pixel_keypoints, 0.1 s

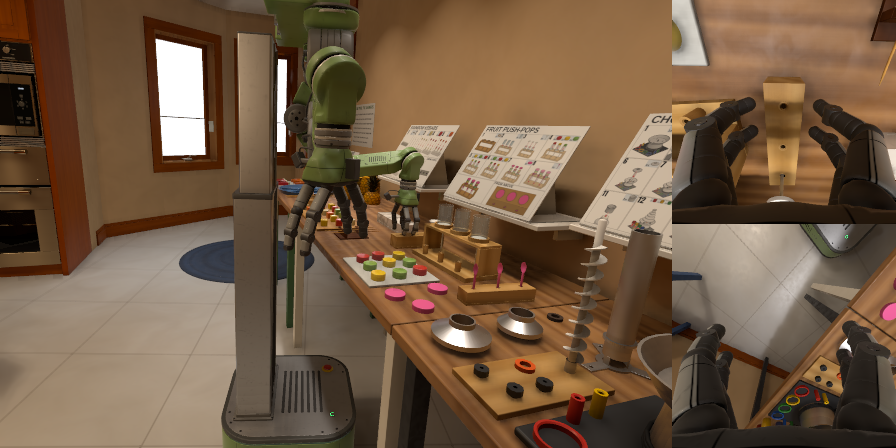R -12 21 645, -5 97 24, 65 -16 74, 126, tips 18 -74 147, 18 74 147, -18 74 147, -18 -74 147. L 252 18 1411, -5 97 24, -29 -25 92, 64, tips 18 40 147, 18 -40 147, -18 -40 147, -18 39 147. Base. Camera 415, 5 -97 -24

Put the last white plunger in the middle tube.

R495411500i500500500m500500500 L568463502560505505573515498t500500500i500500500m500500500r500500500 B500500500
